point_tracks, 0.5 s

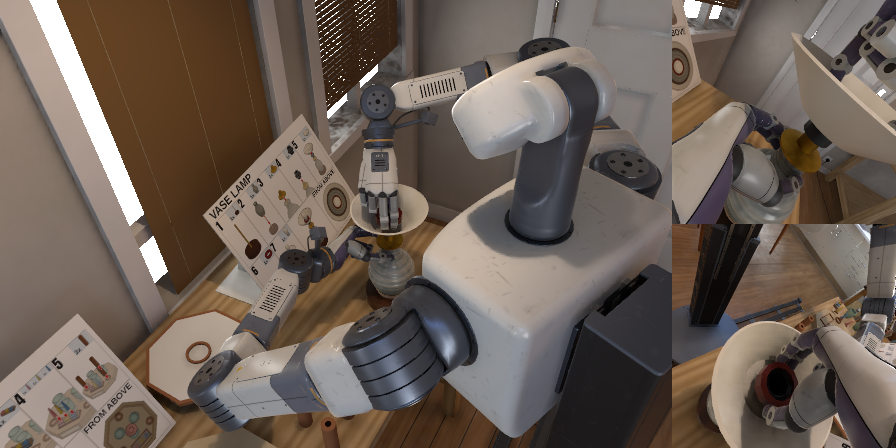R 108 -23 1209, 9 73 67, -5 68 -73, 50, tips 14 13 125, 24 79 126, 6 78 126, -10 40 66, -21 39 59. L 113 52 1279, 97 19 13, -3 68 -73, 36, tips 15 -20 124, 24 -69 126, 6 -72 125, -10 -43 56, -22 -42 51. Base. Camera 1066, -9 -73 -67
0: (385.8, 165.0, 1.128)
1: (387.4, 200.7, 1.234)
2: (387.9, 223.4, 1.183)
3: (0.014, 0.013, 0.125)
4: (0.024, 0.079, 0.126)
5: (0.006, 0.078, 0.126)
6: (-0.010, 0.040, 0.066)
7: (-0.021, 0.039, 0.059)
10: (333.1, 236.6, 1.263)
11: (387.3, 256.0, 1.258)
12: (386.5, 237.8, 1.299)
13: (0.015, -0.020, 0.124)
14: (0.024, -0.069, 0.126)
15: (0.006, -0.072, 0.125)
16: (-0.010, -0.043, 0.056)
17: (-0.022, -0.042, 0.051)
base: (0.000, 0.000, 0.000)

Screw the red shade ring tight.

0: (385.6, 166.0, 1.129)
1: (397.0, 206.5, 1.221)
2: (377.6, 218.5, 1.200)
3: (0.017, 0.040, 0.119)
4: (0.023, 0.066, 0.123)
5: (0.006, 0.065, 0.122)
6: (-0.010, 0.040, 0.061)
7: (-0.020, 0.039, 0.056)
10: (333.1, 236.6, 1.263)
11: (387.2, 253.4, 1.264)
12: (386.6, 240.1, 1.294)
13: (0.021, -0.045, 0.118)
14: (0.022, -0.057, 0.122)
15: (0.005, -0.059, 0.121)
17: (-0.021, -0.041, 0.051)
